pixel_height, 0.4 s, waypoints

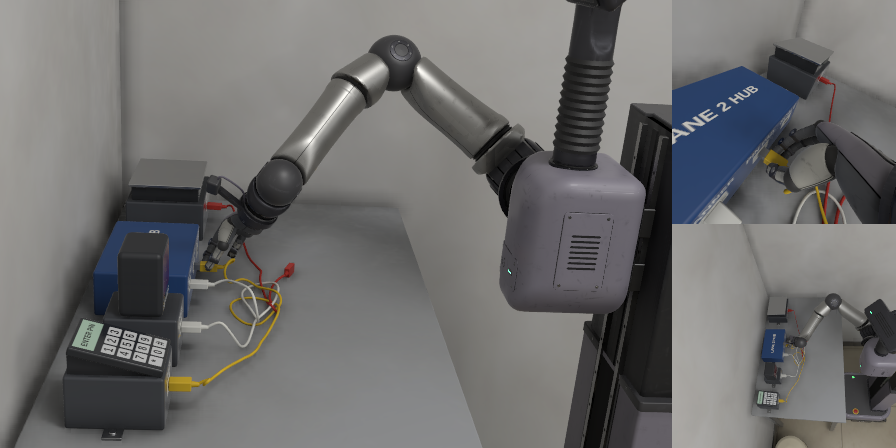R -164 603 1389, -47 85 -23, -15 18 97, 11, tips 14 29 103, 20 53 105, 5 53 105, -8 36 47. Base. Camera 649, 2 35 94, 100 -6 0

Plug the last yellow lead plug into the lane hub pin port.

R205262047501502499489t501515494i499490497m499491496r500500500 B500500500
